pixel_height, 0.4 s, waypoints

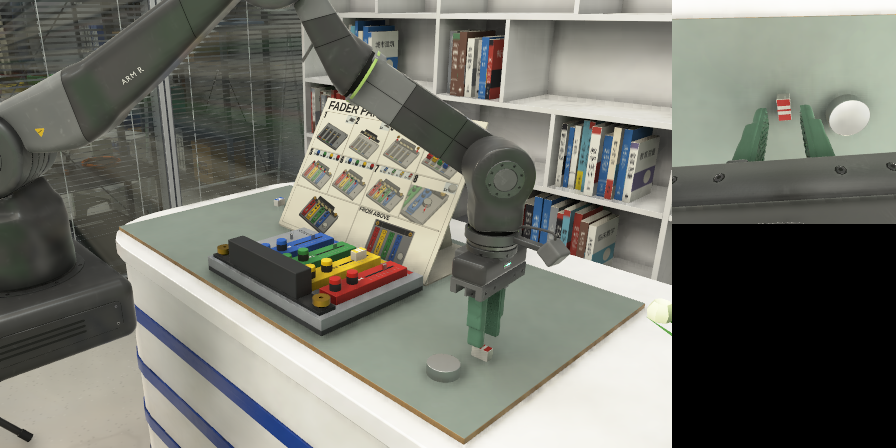R 198 416 712, 0 100 0, -70 0 -72, 30. Base. Camera 465, 0 34 94, 100 1 0

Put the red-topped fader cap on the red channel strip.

R481344027499501500500
